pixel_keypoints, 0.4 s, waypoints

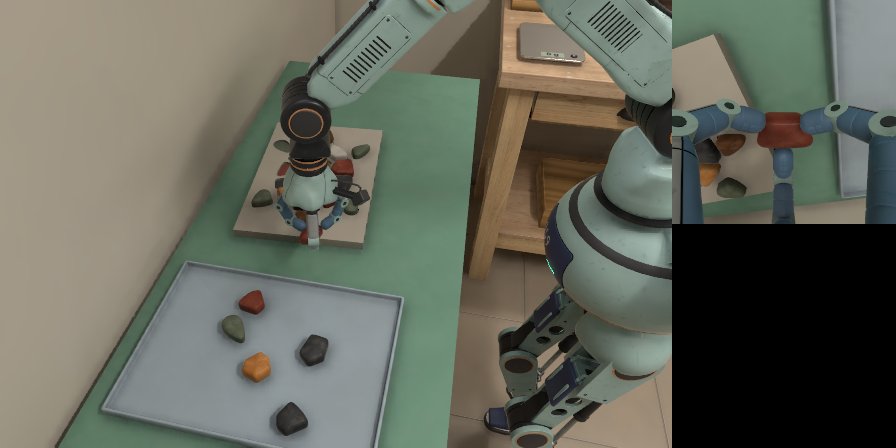R -40 17 986, 1 72 69, -83 40 -40, 31, tips 0 -25 133, 20 12 132, -20 11 133. Base. Camera 765, -1 -72 -69

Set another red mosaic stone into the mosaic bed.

R454353617465424606450435612t500505497i495496497m506495496
